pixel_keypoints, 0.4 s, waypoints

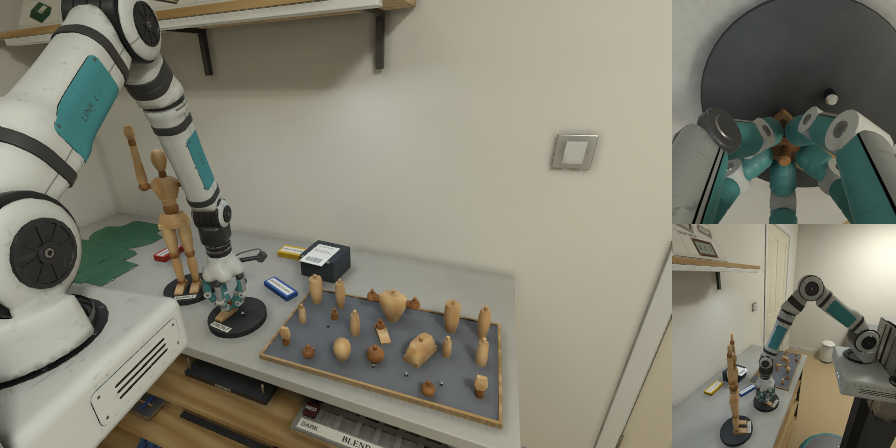R -276 203 933, 4 90 43, -62 36 -70, 15, tips 0 -15 147, 14 -5 147, 9 13 146, -10 12 146, -14 -5 146. Camera 600, -4 -91 -41

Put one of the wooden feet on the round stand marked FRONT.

R386556499400608502387621497t500497500i502500500m501502500r498502500l498500500
